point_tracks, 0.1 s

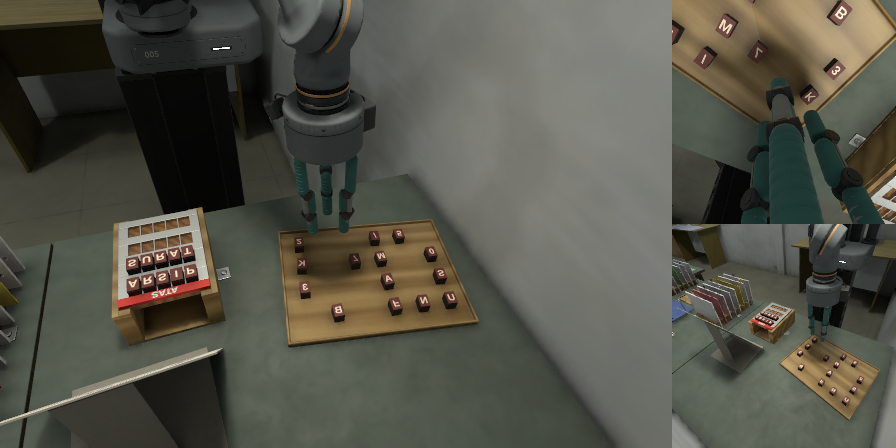R -12 -9 636, 2 71 71, 5 71 -70, 38. Camera 562, 5 -70 -71
0: (324.4, 153.9, 0.551)
1: (326.3, 204.8, 0.657)
2: (327.7, 231.1, 0.615)

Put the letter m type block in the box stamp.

0: (341.3, 159.6, 0.561)
1: (352.8, 207.2, 0.666)
2: (342.9, 233.4, 0.629)
